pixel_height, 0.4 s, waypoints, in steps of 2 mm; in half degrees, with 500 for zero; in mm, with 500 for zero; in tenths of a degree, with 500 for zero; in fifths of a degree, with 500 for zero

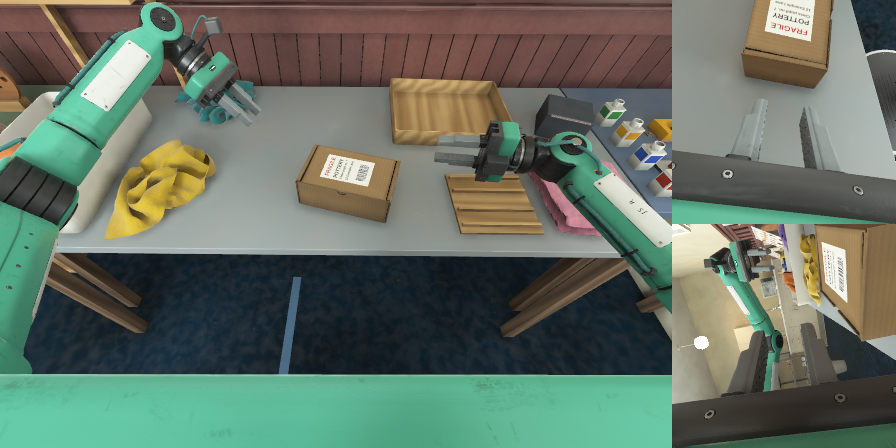R 210 399 470, -97 9 22, 9 100 -3, 30. L -186 396 581, 68 70 -20, -27 0 -96, 30. Base. Head 0 54. Camera 1342, 0 81 59, 100 0 0

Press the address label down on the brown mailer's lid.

R442148472 L250113473500500500500 B500500500
